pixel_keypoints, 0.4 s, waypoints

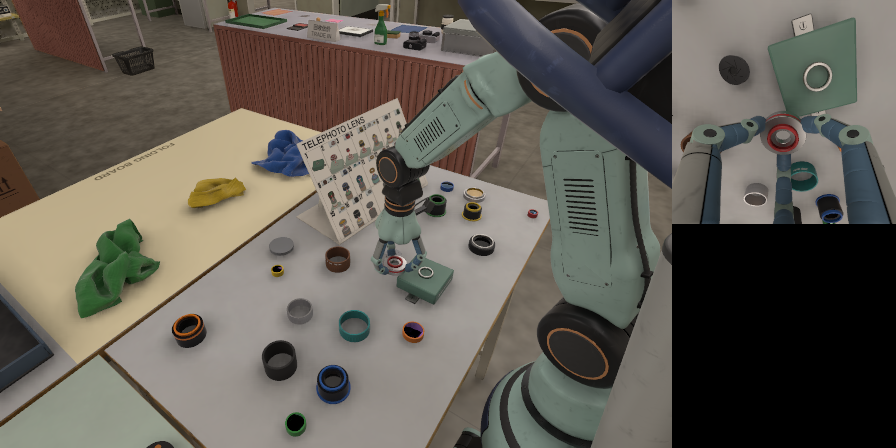R 131 87 900, 3 79 62, 13 61 -78, 43, tips 0 -30 145, 25 14 145, -25 14 145. Base. Camera 701, -4 -79 -62

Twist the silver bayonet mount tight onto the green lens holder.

R593496509583549502591570516t500518493i479486490m520487490
